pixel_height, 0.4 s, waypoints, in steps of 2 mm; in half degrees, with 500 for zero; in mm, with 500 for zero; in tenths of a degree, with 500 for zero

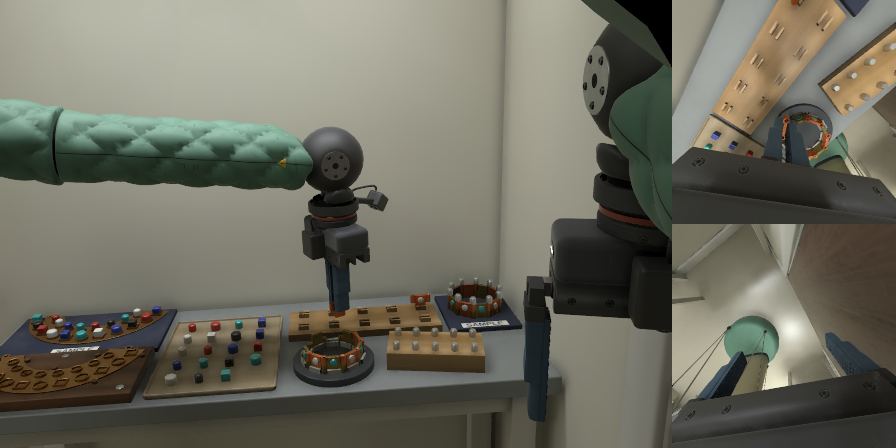R 180 238 332, 0 100 0, 97 0 -26, 110. L -16 363 794, 0 100 1, 46 1 -89, 6. Base. Camera 1256, -2 30 95, 100 6 0

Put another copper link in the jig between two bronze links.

R635406509500500500500 L330308443499549500499 B500500500
